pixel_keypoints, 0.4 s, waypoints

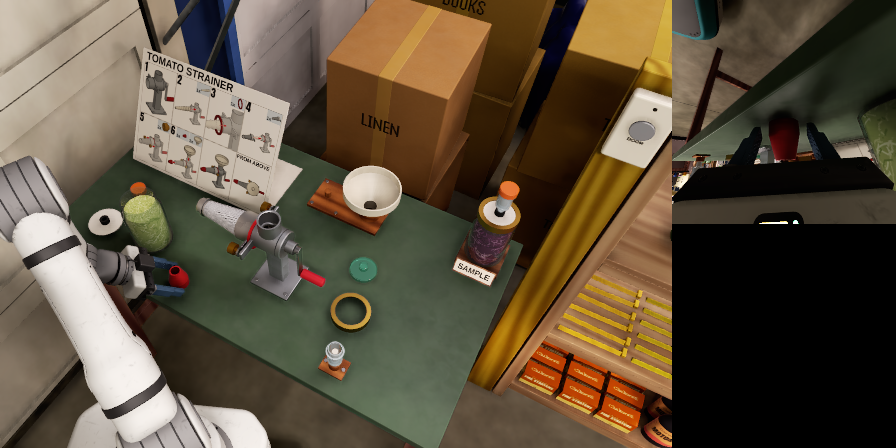R -369 125 1255, 65 22 73, -36 -75 55, 64. Camera 1111, 2 -59 -81

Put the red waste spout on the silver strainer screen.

R290568501341593508337567494
